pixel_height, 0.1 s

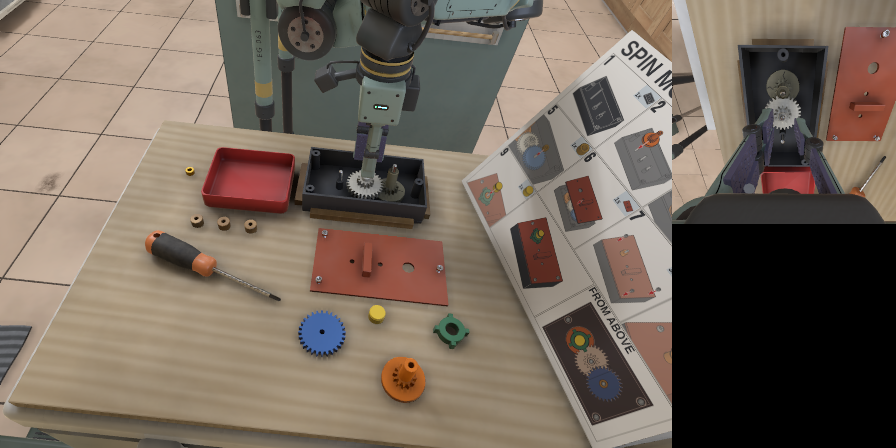R 80 421 472, 0 100 -1, -8 0 -100, 26. Base. Camera 516, 5 78 63, 100 -7 0

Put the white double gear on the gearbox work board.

R367161087500500500500 B500500500
